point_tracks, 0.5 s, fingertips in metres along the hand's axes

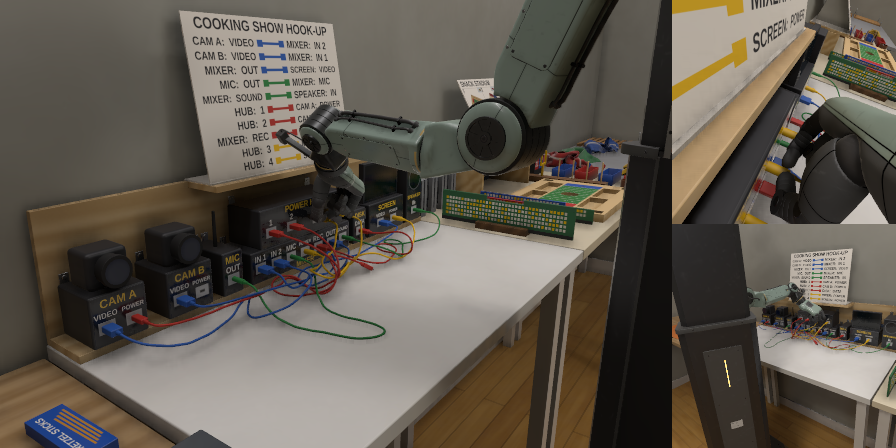R -26 -5 1189, -28 85 44, 61 -19 77, 0, tips 21 46 128, 24 73 131, 8 54 75, -13 52 67. Base. Camera 426, -1 -96 -27
0: (338.9, 170.5, 1.137)
1: (319.9, 221.4, 1.181)
2: (325.7, 219.6, 1.197)
3 thumb: (0.021, 0.046, 0.128)
4 index: (0.024, 0.073, 0.131)
5 middle: (0.008, 0.054, 0.075)
6 ring: (-0.013, 0.052, 0.067)
base: (0.000, 0.000, 0.000)

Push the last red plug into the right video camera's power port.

0: (369.4, 166.2, 1.097)
1: (345.9, 217.1, 1.146)
2: (353.4, 214.8, 1.165)
3 thumb: (0.022, 0.040, 0.128)
4 index: (0.024, 0.075, 0.130)
5 middle: (0.008, 0.052, 0.087)
6 ring: (-0.013, 0.050, 0.076)
